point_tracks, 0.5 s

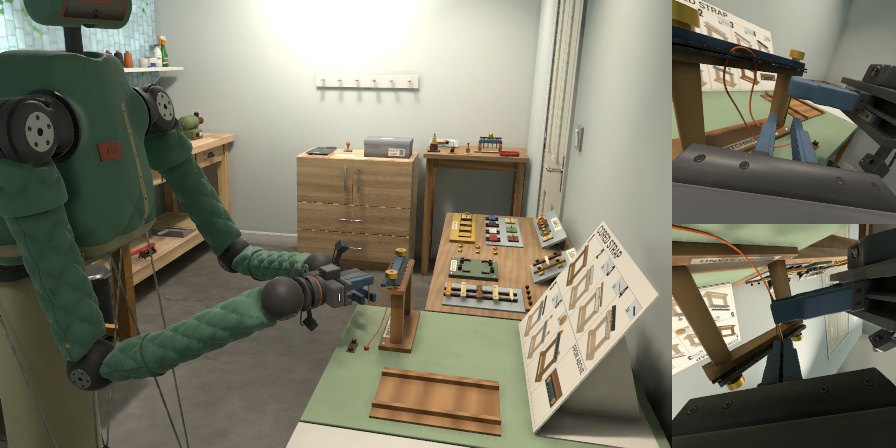R 67 122 1296, 85 -14 51, -53 -23 82, 2. L 67 166 1321, 53 24 -82, -85 14 -51, 20. Base. Camera 597, 1 -96 -27
0: (318.6, 289.0, 1.234)
1: (368.3, 279.9, 1.287)
2: (362.7, 276.9, 1.304)
10: (336.7, 279.6, 1.419)
11: (357.5, 298.3, 1.311)
12: (372.1, 294.7, 1.332)
base: (0.000, 0.000, 0.000)

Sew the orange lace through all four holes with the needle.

0: (318.6, 289.0, 1.234)
1: (368.0, 279.7, 1.288)
2: (362.8, 276.9, 1.304)
10: (337.4, 279.9, 1.417)
11: (362.0, 297.8, 1.314)
12: (369.4, 296.0, 1.324)
